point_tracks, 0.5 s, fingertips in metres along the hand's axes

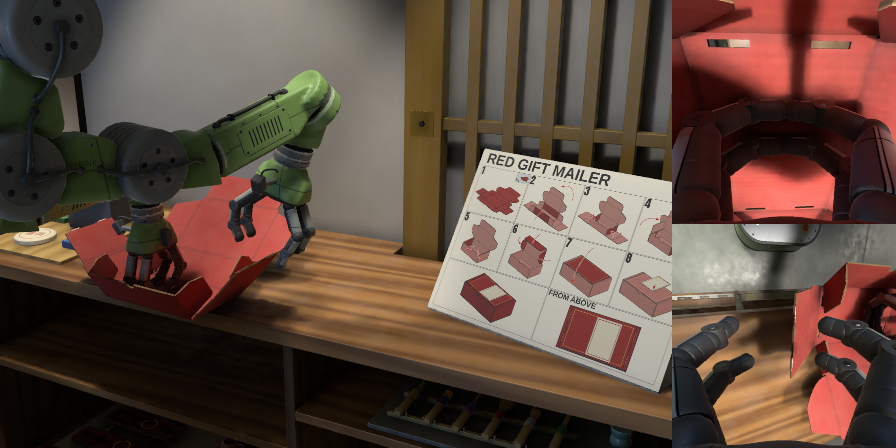R -119 35 1290, -32 89 34, -84 -43 33, 69, tips 18 -48 147, 18 37 140, -18 37 140, -18 -37 140. L -337 131 1488, 5 94 33, 53 -31 79, 0, tips 18 6 126, 18 -4 126, -18 -6 127, -18 5 127. Base. Camera 572, -2 -95 -31
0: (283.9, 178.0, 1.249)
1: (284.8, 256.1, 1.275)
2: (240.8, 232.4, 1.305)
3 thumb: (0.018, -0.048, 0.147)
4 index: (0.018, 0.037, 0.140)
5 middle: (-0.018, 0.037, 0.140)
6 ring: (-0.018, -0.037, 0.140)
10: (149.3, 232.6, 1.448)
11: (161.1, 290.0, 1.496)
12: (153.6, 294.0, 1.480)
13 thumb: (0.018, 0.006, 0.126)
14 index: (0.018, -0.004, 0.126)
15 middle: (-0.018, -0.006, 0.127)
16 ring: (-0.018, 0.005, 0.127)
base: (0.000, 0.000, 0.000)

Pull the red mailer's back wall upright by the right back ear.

0: (273.1, 167.7, 1.289)
1: (272.7, 242.3, 1.305)
2: (243.3, 230.5, 1.331)
3 thumb: (0.018, -0.029, 0.132)
4 index: (0.018, 0.028, 0.131)
5 middle: (-0.018, 0.028, 0.131)
6 ring: (-0.018, -0.028, 0.131)
10: (148.5, 238.7, 1.450)
11: (160.4, 295.8, 1.498)
12: (152.9, 299.8, 1.482)
13 thumb: (0.018, -0.010, 0.116)
14 index: (0.018, 0.021, 0.107)
15 middle: (-0.018, 0.021, 0.108)
16 ring: (-0.018, -0.021, 0.108)
